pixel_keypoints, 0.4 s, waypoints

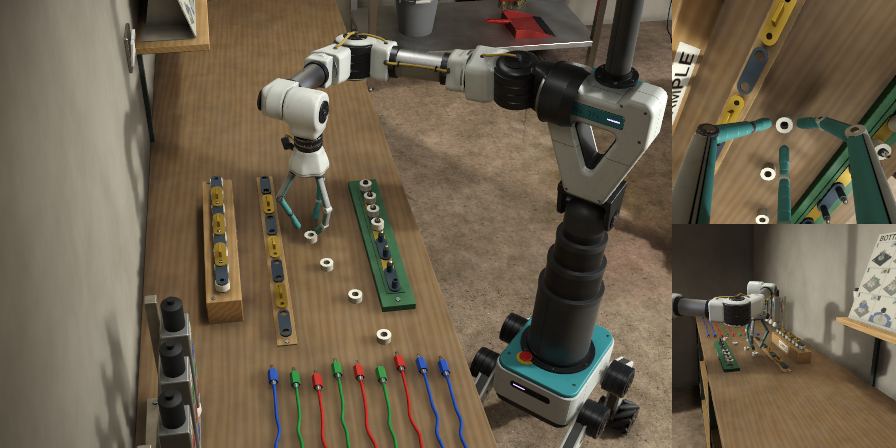R -57 -2 1860, 0 79 61, 99 -9 12, 41, tips 0 -27 200, 23 14 200, -23 14 199. Base. Camera 1185, 0 -79 -61

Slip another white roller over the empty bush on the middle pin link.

R472449511463515511485512510t500504499i496498499m503498499 B500500500
